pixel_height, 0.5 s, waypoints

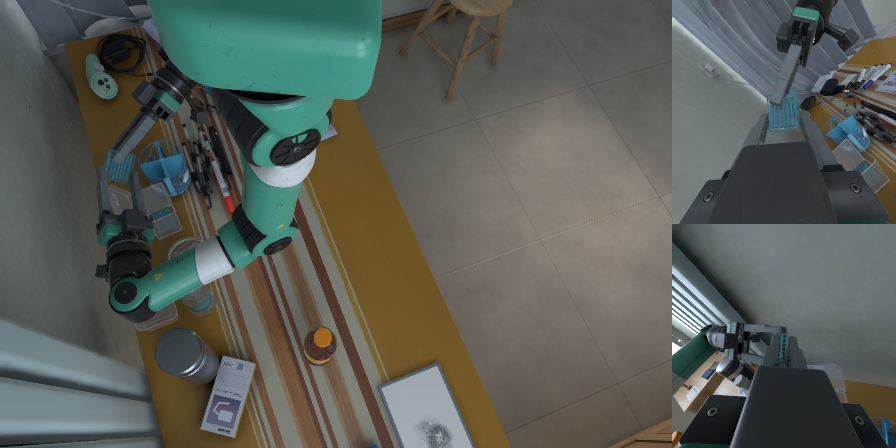R -323 844 452, -56 23 -79, -58 57 58, 12. L -321 861 418, -29 13 95, 77 62 15, 45. Base. Camera 1179, 7 93 36, 100 -8 0

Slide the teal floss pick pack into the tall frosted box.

R116153335500500499497 L117175318500500500520 B499500500
